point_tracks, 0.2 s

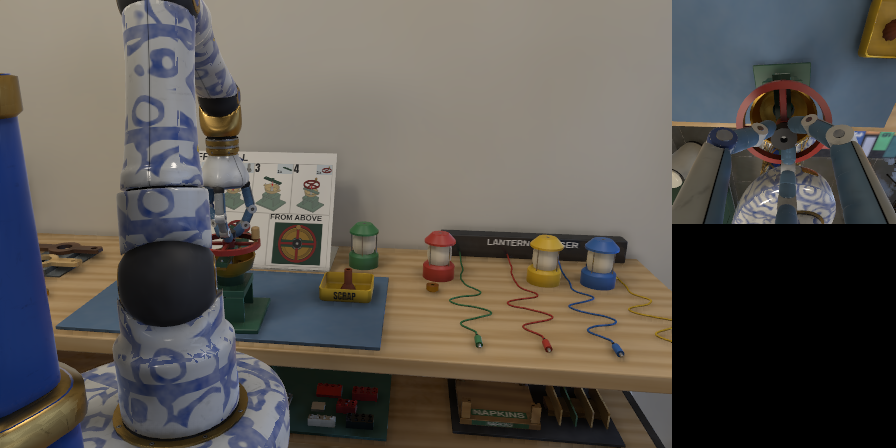R -205 15 1090, 1 96 28, 82 16 -56, 22, tips 0 -19 146, 18 3 145, -13 14 146. Base. Camera 503, 0 -96 -28
0: (223.0, 168.2, 1.056)
1: (219.2, 228.9, 1.101)
2: (234.9, 232.5, 1.078)
3: (0.000, -0.019, 0.146)
4: (0.018, 0.003, 0.145)
5: (-0.013, 0.014, 0.146)
base: (0.000, 0.000, 0.000)

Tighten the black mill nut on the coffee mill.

0: (223.0, 168.1, 1.055)
1: (223.0, 229.3, 1.098)
2: (231.2, 232.2, 1.079)
3: (0.001, -0.002, 0.138)
4: (-0.010, 0.008, 0.133)
5: (-0.001, -0.014, 0.132)
